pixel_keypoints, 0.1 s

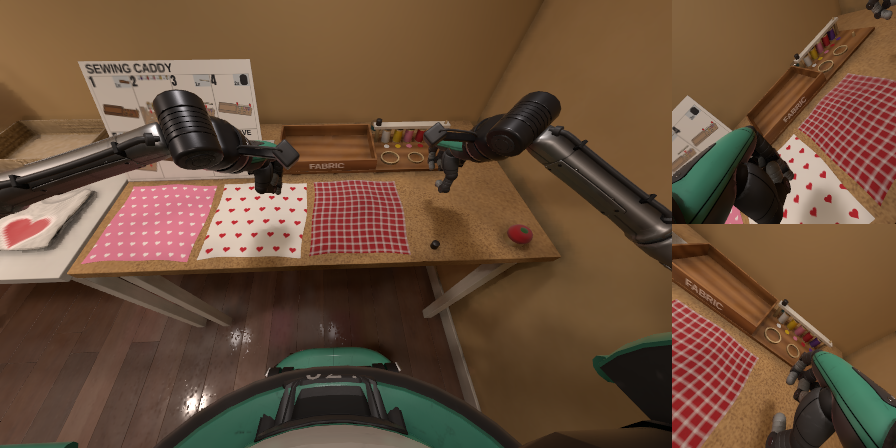R 225 -104 514, -1 57 82, -3 -82 57, 24, tips 16 19 106, 17 74 108, 6 43 74, -10 40 66, -21 39 60. L -123 -71 463, -1 57 82, -23 80 -56, 0, tips 21 -44 80, 17 -48 125, 6 -44 74, -10 -40 66, -22 -39 60. Base. Camera 1294, 0 -57 -82

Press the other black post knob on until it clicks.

R620360503598439506594422499t500500501i500500500m500500500l500500500 L424371504438453503442443503t500501500i500500500m500500500r500500500l500501500 B457510500
